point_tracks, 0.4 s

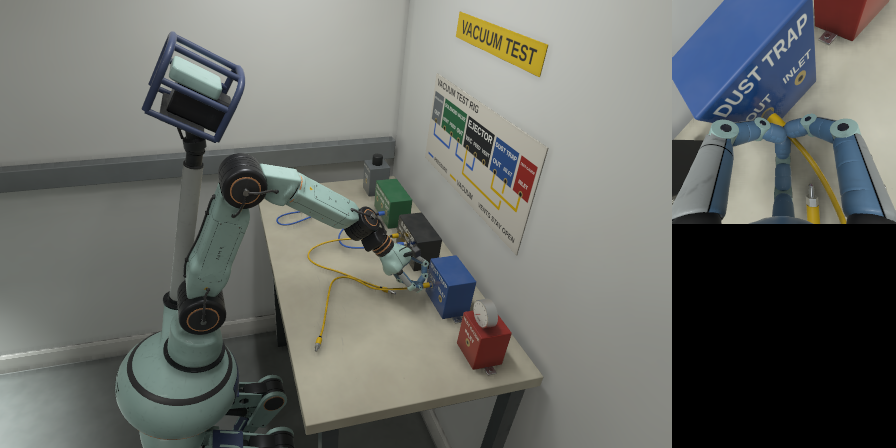R 239 173 1315, 68 69 24, -70 71 -5, 1, tips 0 -6 129, 9 4 134, -9 4 134. Base. Camera 911, 2 -84 -55
0: (392.3, 255.9, 1.286)
1: (422.9, 282.1, 1.316)
2: (417.7, 287.5, 1.315)
3: (0.000, -0.006, 0.129)
4: (0.009, 0.004, 0.134)
5: (-0.009, 0.004, 0.134)
base: (0.000, 0.000, 0.000)

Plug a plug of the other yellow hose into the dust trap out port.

0: (392.4, 255.9, 1.287)
1: (424.8, 280.2, 1.316)
2: (415.9, 289.4, 1.314)
3: (0.000, -0.018, 0.133)
4: (0.015, 0.009, 0.133)
5: (-0.015, 0.009, 0.133)
